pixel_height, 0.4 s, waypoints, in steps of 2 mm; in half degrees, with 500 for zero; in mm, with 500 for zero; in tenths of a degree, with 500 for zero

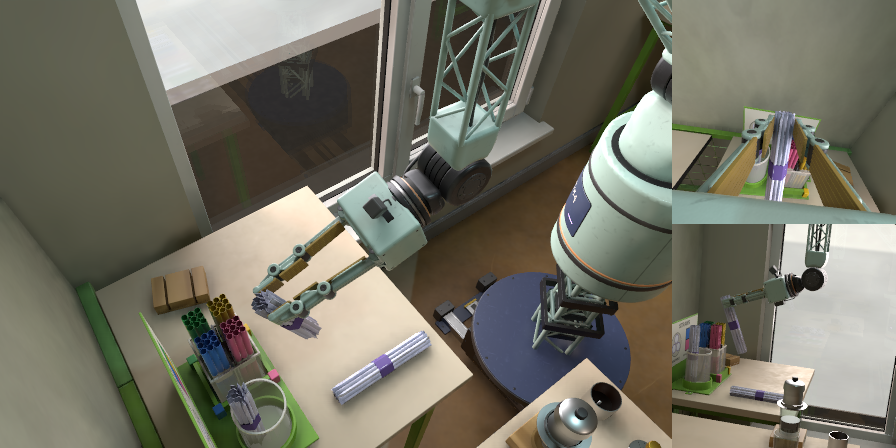R -99 699 400, -81 37 -45, -51 -7 85, 38. Base. Camera 1802, -1 79 62, 100 1 0

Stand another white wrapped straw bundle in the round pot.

R249327565469492532494 B500500500
